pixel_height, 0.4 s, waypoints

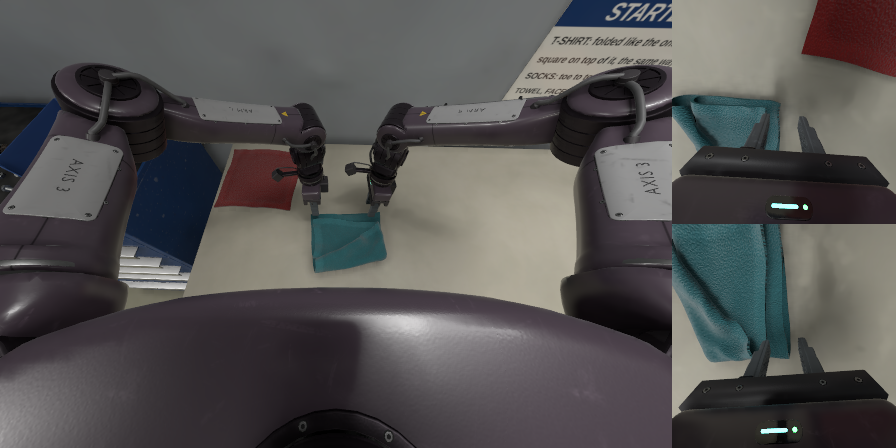R 108 604 363, -10 99 -13, -3 12 99, 40. L -65 608 370, 3 99 -12, -2 12 99, 40. Base. Head 0 63. Camera 657, 0 89 45, 100 0 0

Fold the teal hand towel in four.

R369210030500500500500 L316207026500500500500 B500500500 E500500
